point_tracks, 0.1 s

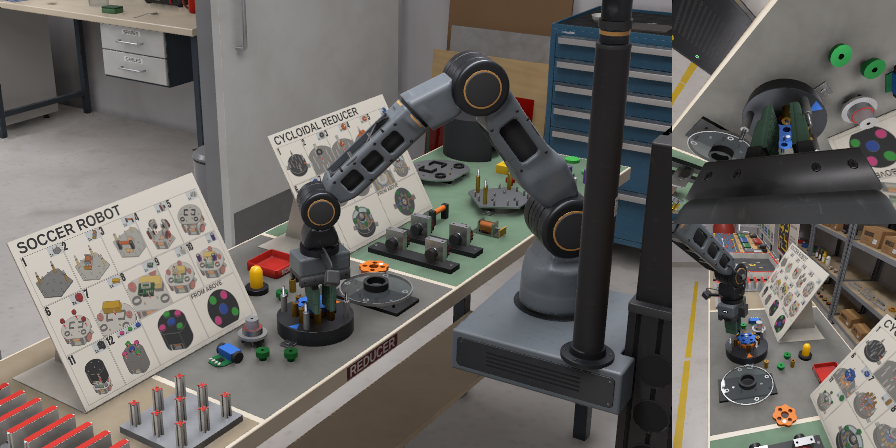R -27 142 1853, 2 93 38, -92 17 -36, 17. Base. Camera 899, -2 -93 -37
0: (318.3, 240.6, 1.808)
1: (329.7, 300.1, 1.860)
2: (310.6, 304.1, 1.846)
base: (0.000, 0.000, 0.000)

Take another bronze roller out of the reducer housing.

0: (317.9, 248.9, 1.814)
1: (329.3, 307.9, 1.866)
2: (310.2, 312.0, 1.852)
